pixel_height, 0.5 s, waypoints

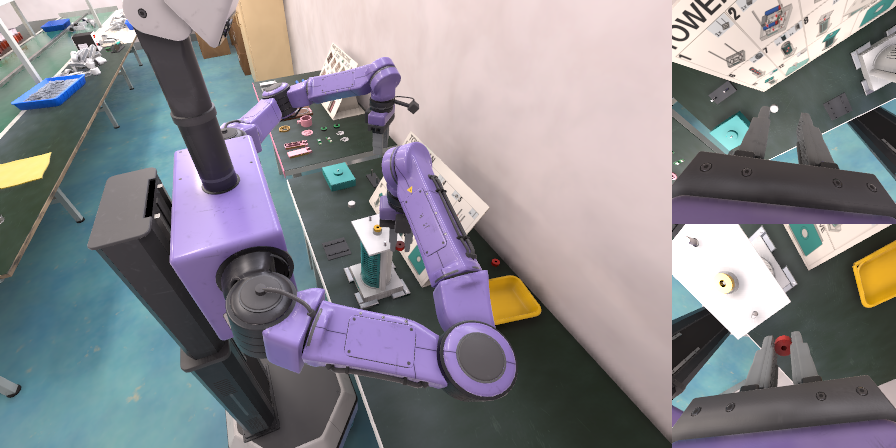R 108 554 502, 0 100 -1, 99 0 -12, 21. L 102 530 884, 0 100 -1, -44 -1 -90, 35. Base. Camera 812, -5 69 72, 100 7 0

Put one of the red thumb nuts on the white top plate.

R385228271501481500480 L380146282
